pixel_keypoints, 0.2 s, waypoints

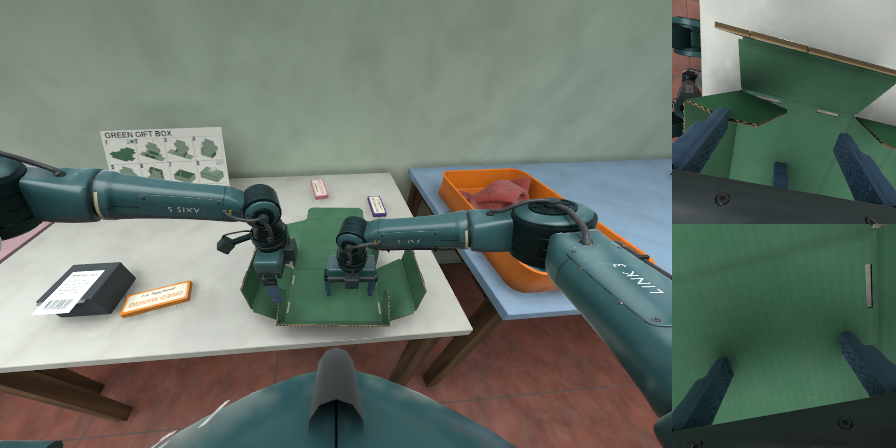R 36 178 598, 0 75 67, 100 0 0, 98. L -128 126 527, 1 76 66, -1 -66 76, 96. Base. Head 0 41. Camera 542, 0 -75 -66

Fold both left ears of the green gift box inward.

R514562517489603513535603514 L439517570451544552444597572 B500500500
